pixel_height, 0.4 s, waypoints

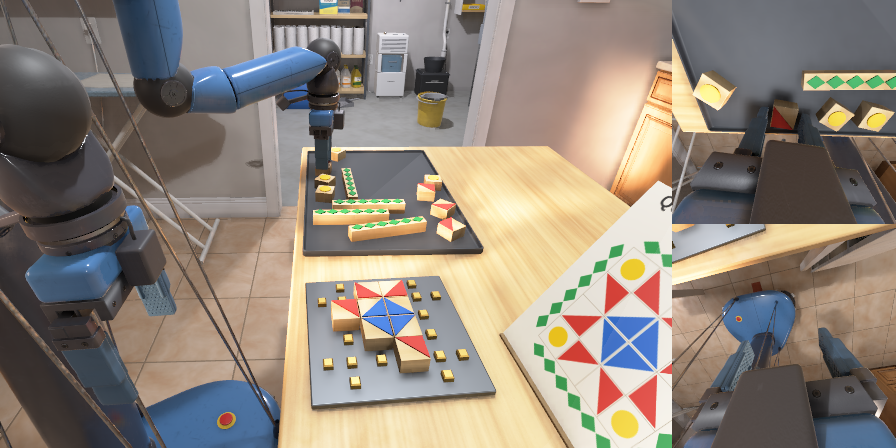R -182 298 271, 10 99 0, 2 0 -100, 94. L -25 367 892, 0 100 0, -11 0 -99, 45. Base. Camera 406, 1 52 85, 100 -1 0

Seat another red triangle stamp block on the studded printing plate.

R139341109 L322162030500500500477 B500500500
